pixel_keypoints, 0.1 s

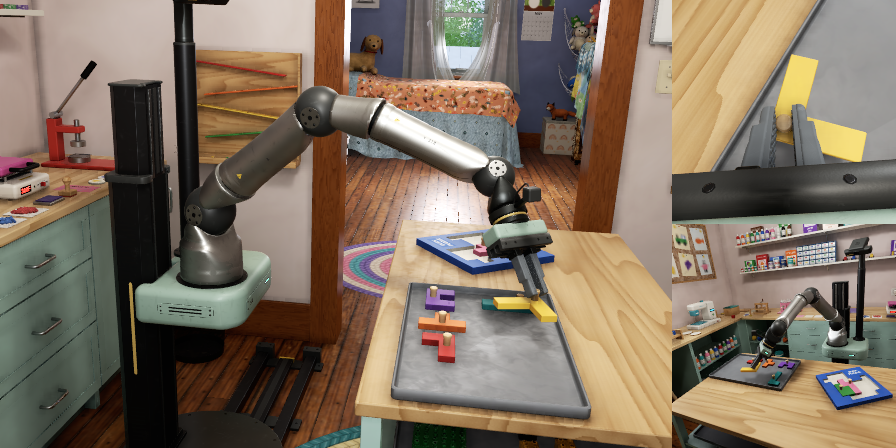R 348 114 1212, 25 90 -35, -91 9 -41, 13. Base. Camera 524, 3 -96 -28

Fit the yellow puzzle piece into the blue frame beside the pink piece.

R662496520694584525686586528 B500500500
